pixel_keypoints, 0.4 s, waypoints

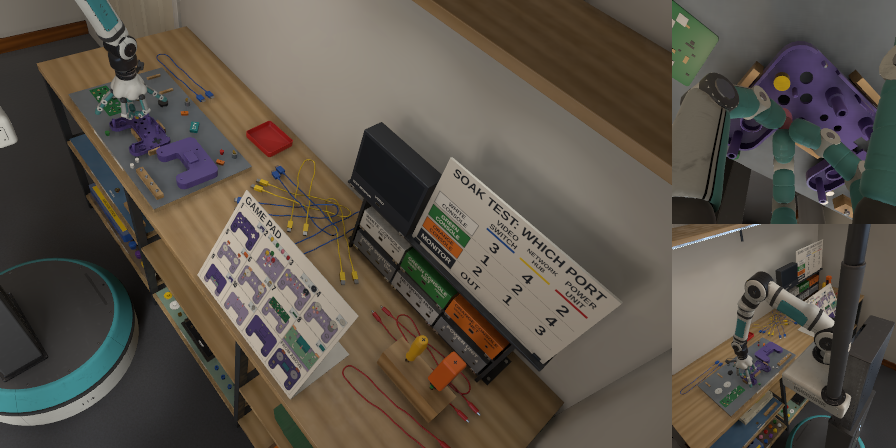R -654 -357 1579, -17 61 78, 46 74 -48, 8, tips 0 -12 133, 107 -34 135, 7 9 133, -7 10 133, -102 -33 138. Base. Camera 1983, 17 -61 -78

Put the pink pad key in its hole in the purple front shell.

R293289501298333500300338503t500502498i500500500m498498498r502498498l500500500
